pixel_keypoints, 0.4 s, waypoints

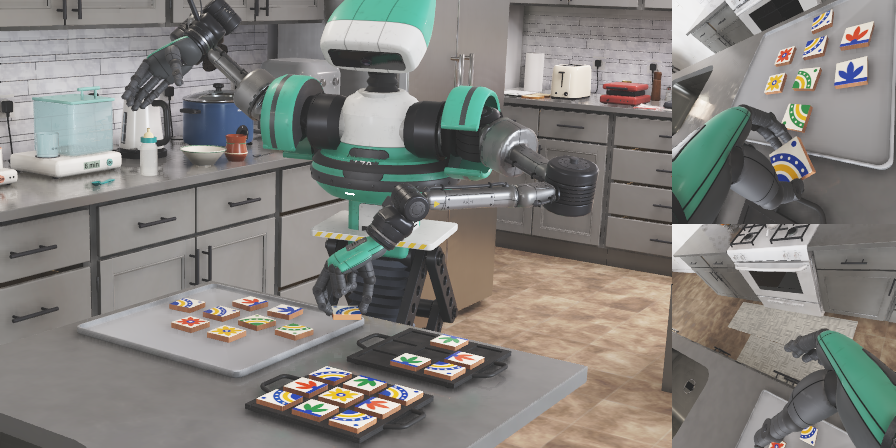R -350 -258 2117, -11 75 -65, -89 21 39, 96, tips 15 -12 123, 21 106 124, 4 106 125, -13 107 122, -28 104 102. L 16 147 1974, -4 97 22, 99 1 10, 45, tips 15 -16 124, 24 -76 125, 6 -76 125, -10 -42 57, -22 -41 52. Base. Camera 632, 3 -98 -21

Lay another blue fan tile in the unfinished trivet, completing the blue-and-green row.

R331237500 L529539469538636474514642463t501487498i500505500m500506499r500500500l500500500 B500500500
